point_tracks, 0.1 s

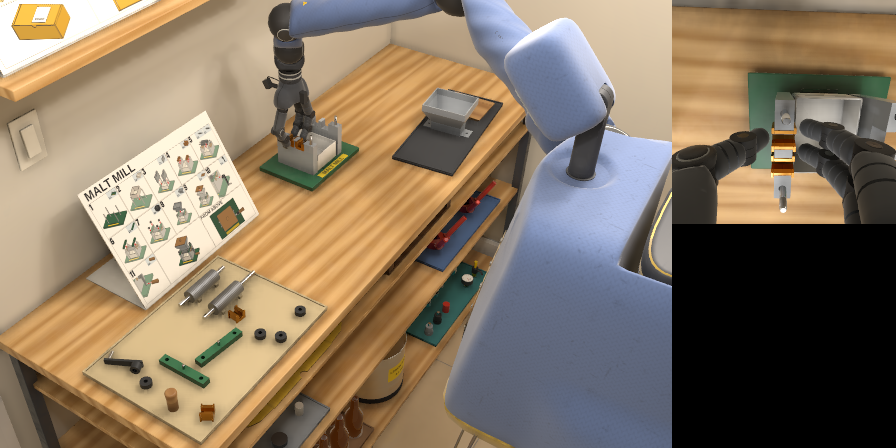R -118 -238 2188, 0 77 64, 58 -52 63, 33, tips 0 -28 177, 15 27 178, -15 27 179. Base. Camera 1297, 1 -78 -63
0: (290.0, 96.9, 2.111)
1: (285.7, 139.7, 2.172)
2: (297.5, 130.8, 2.205)
3: (0.000, -0.028, 0.177)
4: (0.015, 0.027, 0.178)
5: (-0.015, 0.027, 0.179)
base: (0.000, 0.000, 0.000)

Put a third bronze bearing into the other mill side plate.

0: (289.6, 92.1, 2.101)
1: (285.1, 135.3, 2.162)
2: (297.2, 126.4, 2.195)
4: (0.015, 0.026, 0.178)
5: (-0.015, 0.028, 0.179)
